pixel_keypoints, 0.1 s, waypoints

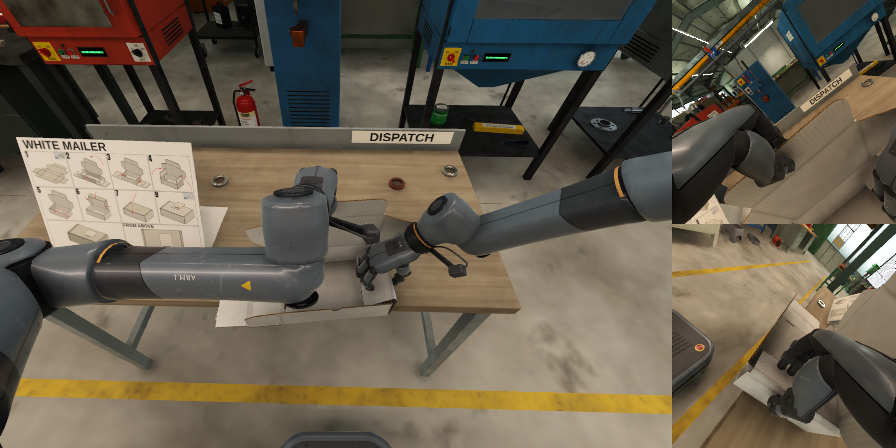R 106 131 666, 1 63 78, -100 7 -5, 40, tips 17 19 123, 26 75 124, 6 77 125, -15 72 121. L -18 -30 547, 3 35 93, -5 93 -35, 0, tips 17 -38 123, 24 -52 125, 6 -51 124, -13 -49 120. Base. Head 0 50. Camera 1464, 0 -64 -77

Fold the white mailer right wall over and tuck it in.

R555539502560581502532585499t500497500i500502500m500498500r500500500 L485419513488480507490462511t504475489i499516494m500505498r500503499 B500500500 E503500
